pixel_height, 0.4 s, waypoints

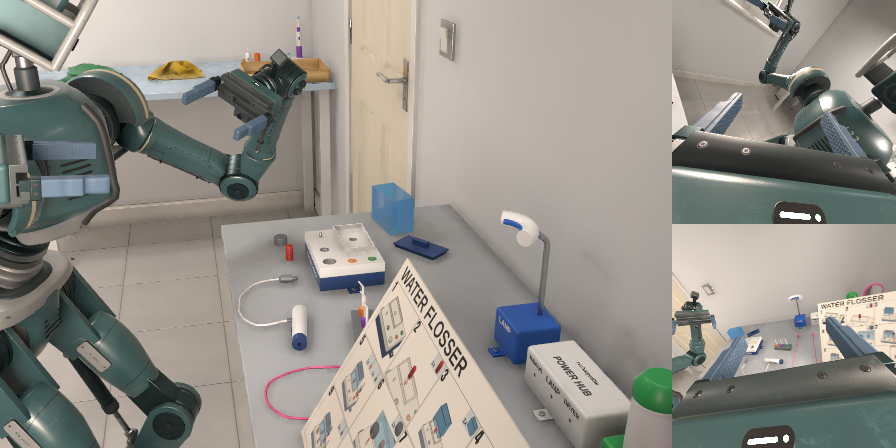R -298 288 841, 91 13 40, 40 4 -91, 110. L -217 337 1251, -57 13 -81, -78 -41 48, 110. Base. Camera 696, -1 40 92, 100 1 0

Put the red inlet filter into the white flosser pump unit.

L220123340502495496460 B500500500
